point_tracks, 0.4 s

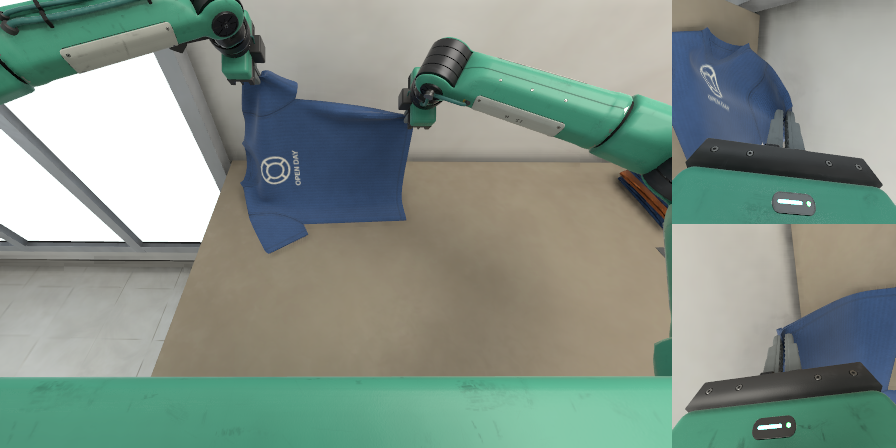R 179 -264 662, 0 -3 100, 0 100 3, 5. L -180 -326 596, 0 -2 100, 1 -100 -2, 4. Base. Head 0 52. Camera 1408, 0 -61 -79
0: (424.3, 93.2, 0.542)
1: (408.2, 110.2, 0.662)
2: (408.1, 120.3, 0.662)
10: (233.0, 39.5, 0.476)
11: (253.4, 69.6, 0.595)
12: (253.4, 80.8, 0.596)
base: (0.000, 0.000, 0.000)
head: (-0.001, 0.907)

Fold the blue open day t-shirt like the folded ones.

0: (432.3, 65.8, 0.496)
1: (413.9, 84.0, 0.614)
2: (413.4, 96.2, 0.617)
10: (221.6, 2.0, 0.428)
11: (245.9, 36.7, 0.546)
12: (246.3, 50.3, 0.549)
